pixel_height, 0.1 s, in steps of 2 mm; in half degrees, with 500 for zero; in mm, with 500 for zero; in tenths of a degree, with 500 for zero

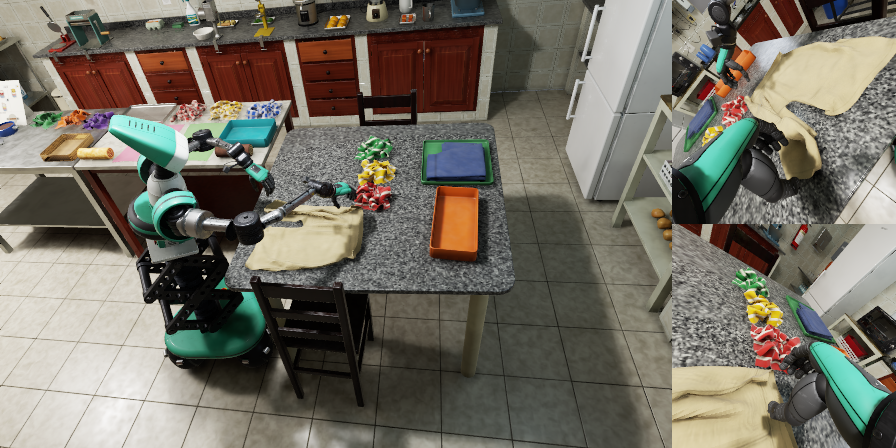R -125 1216 1457, 11 99 13, 69 -17 70, 50, tips 15 14 124, 21 79 126, 4 80 125, -13 80 122, -28 82 109. L -498 1210 1576, -2 100 5, -87 -4 49, 50, tips 15 -14 124, 21 -79 125, 4 -80 125, -13 -80 122, -27 -82 109. Base. Camera 2109, -9 68 73, 99 13 0

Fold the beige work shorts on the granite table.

R343200444502492498501t500500500i500500500m500500500r500500500l500500500 L262192447503516502501t500500500i500500500m500500500r500500500l500500500 B500500500
